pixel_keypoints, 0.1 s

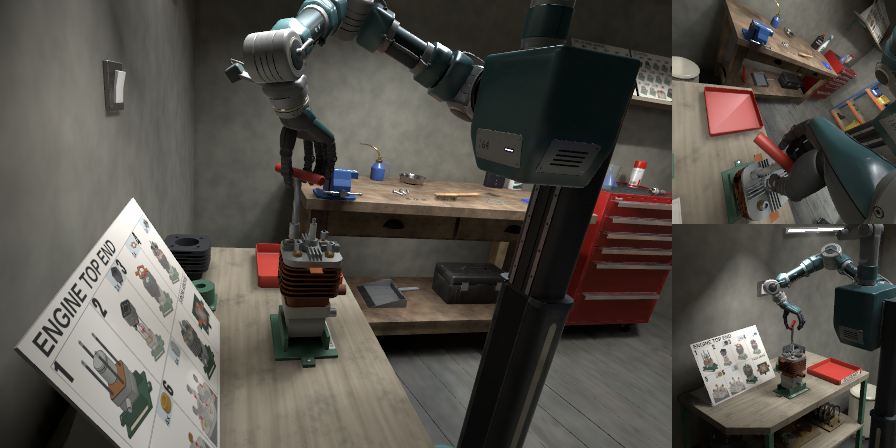R -70 -86 710, -12 94 31, 54 -20 82, 38, tips 15 20 124, 21 74 125, 4 73 125, -13 74 121, -28 76 110. Base. Camera 1265, 12 -95 -30

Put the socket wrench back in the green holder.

R468331499453433502470428495t500500500m500500501r500500500l500500500 B500500500
